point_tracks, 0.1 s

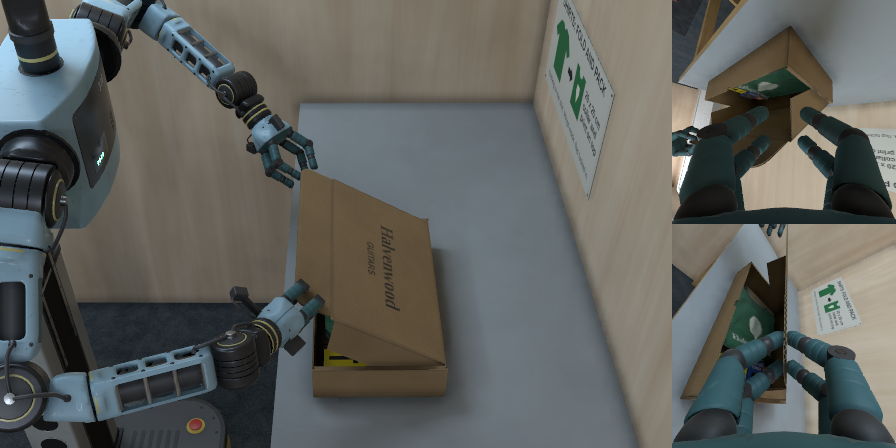R -46 128 1378, 46 -32 83, 51 -67 -55, 0, tips 19 -5 130, 19 9 130, -19 9 129, -19 -5 130. L -75 -107 1701, 61 79 -3, 63 -46 62, 32, tips 18 24 131, 19 -24 131, -19 -24 131, -19 24 131. Base. Camera 1222, -1 -75 -66
0: (270.3, 329.2, 1.279)
1: (304.8, 302.2, 1.383)
2: (310.6, 294.9, 1.372)
3: (0.019, -0.005, 0.130)
4: (0.019, 0.009, 0.130)
5: (-0.019, 0.009, 0.129)
6: (-0.019, -0.005, 0.130)
10: (264.4, 126.3, 1.705)
11: (307.4, 166.4, 1.717)
12: (291.0, 176.9, 1.685)
13: (0.018, 0.024, 0.131)
14: (0.019, -0.024, 0.131)
15: (-0.019, -0.024, 0.131)
16: (-0.019, 0.024, 0.131)
base: (0.000, 0.000, 0.000)

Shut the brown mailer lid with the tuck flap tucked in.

0: (270.4, 329.2, 1.279)
1: (304.8, 302.1, 1.384)
2: (310.6, 294.9, 1.373)
3: (0.019, 0.002, 0.126)
4: (0.019, -0.007, 0.122)
5: (-0.019, -0.006, 0.122)
6: (-0.019, 0.010, 0.122)
10: (265.1, 110.5, 1.667)
11: (303.4, 157.2, 1.678)
12: (282.1, 166.5, 1.647)
13: (0.018, 0.026, 0.131)
14: (0.019, -0.026, 0.131)
15: (-0.019, -0.026, 0.131)
16: (-0.019, 0.026, 0.131)
